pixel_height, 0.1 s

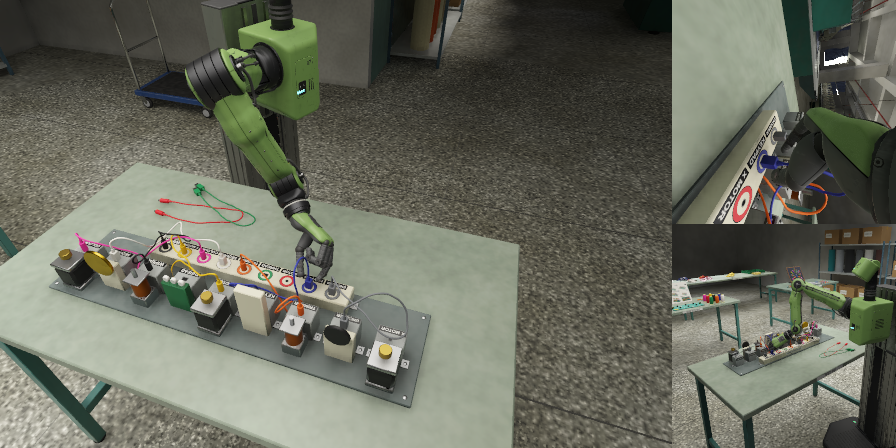R -66 714 644, -22 71 -67, 94 -1 -33, 15, tips 15 25 124, 15 69 125, 7 42 71, -10 40 65. Base. Camera 796, -1 66 75, 100 1 0

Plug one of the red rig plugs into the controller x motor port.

R312266090500497500502t500498500i499501500m500501502r500501501
